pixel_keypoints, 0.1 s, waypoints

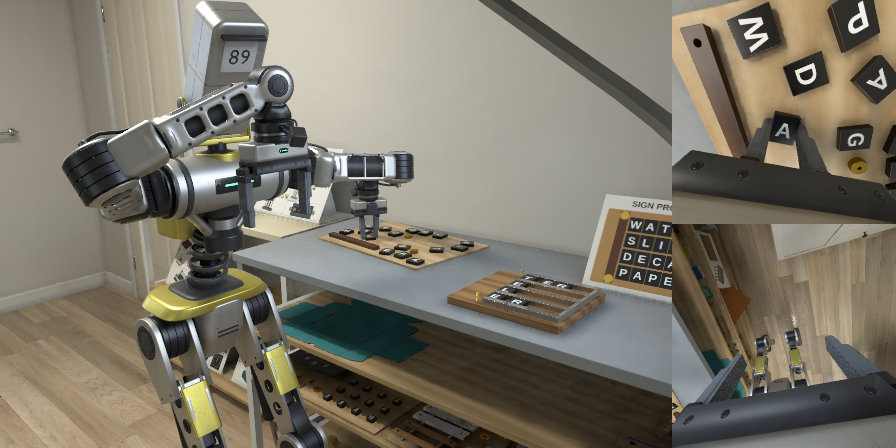R -97 -18 969, 4 97 24, -70 20 -68, 110. L 110 37 1901, 4 97 24, 97 -9 24, 33. Base. Camera 519, -4 -97 -24

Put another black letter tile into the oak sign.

R437376499 L531441493539494493525495494 B500500500
